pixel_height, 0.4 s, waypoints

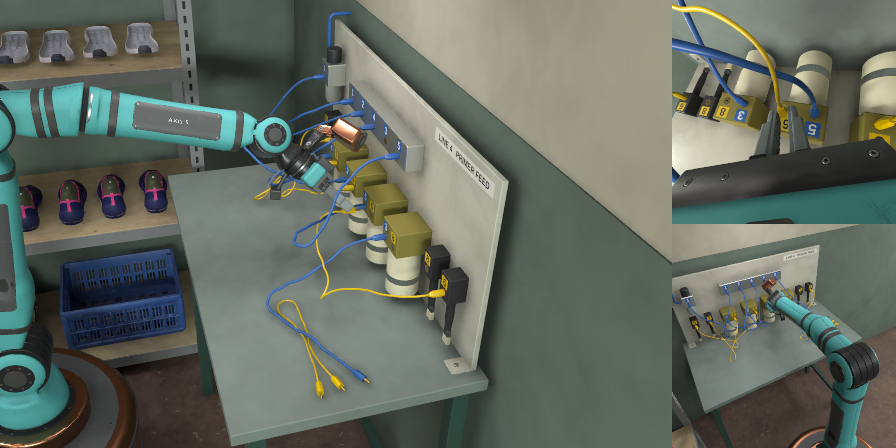R 41 809 1359, 74 67 -11, -21 39 90, 11. Camera 983, 1 53 85, 100 -2 0

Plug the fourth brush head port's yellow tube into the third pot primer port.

R353211158500492499489
